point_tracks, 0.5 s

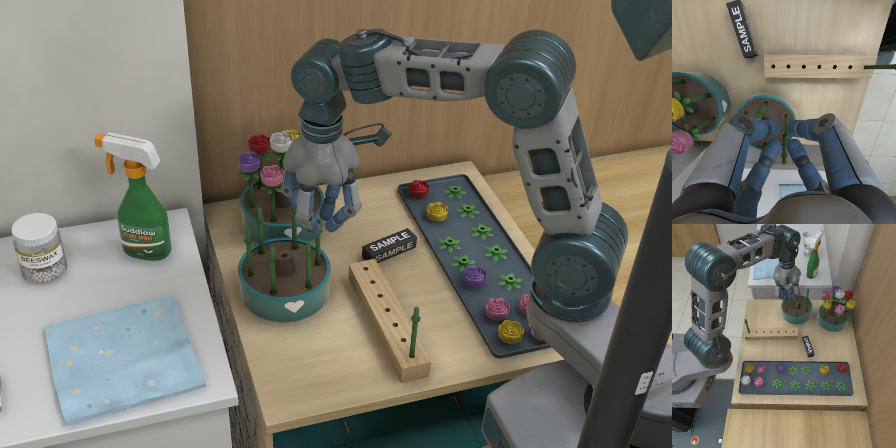R -24 -9 1391, -2 77 63, -44 56 -70, 19, tips 0 -19 158, 19 0 157, 0 19 158, -19 0 158. Base. Camera 1059, 2 -78 -63
0: (320.5, 154.1, 1.315)
1: (325.0, 210.4, 1.405)
2: (313.8, 224.2, 1.378)
3: (0.000, -0.019, 0.158)
4: (0.019, 0.000, 0.157)
5: (0.000, 0.019, 0.158)
6: (-0.019, 0.000, 0.158)
base: (0.000, 0.000, 0.000)

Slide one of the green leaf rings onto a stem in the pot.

0: (323.3, 157.1, 1.323)
1: (328.1, 212.9, 1.413)
2: (316.7, 227.0, 1.385)
3: (0.000, -0.019, 0.157)
4: (0.020, 0.000, 0.158)
5: (0.000, 0.020, 0.158)
6: (-0.020, 0.000, 0.158)
